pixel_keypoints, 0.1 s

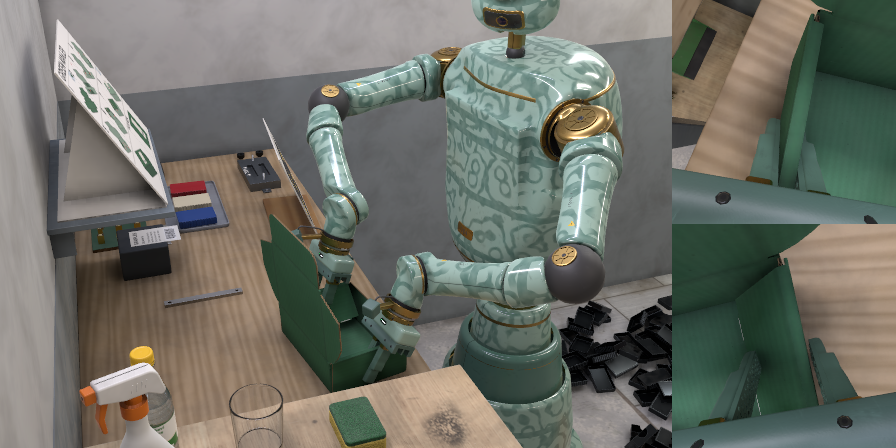R -39 164 1567, -28 93 26, -46 -36 81, 46. L 58 276 1415, -43 88 20, -46 -40 79, 9. Base. Camera 917, -2 -89 -46

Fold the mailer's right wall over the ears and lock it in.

R500551511484638509471617506 L559643502528720500534730503 B500500500
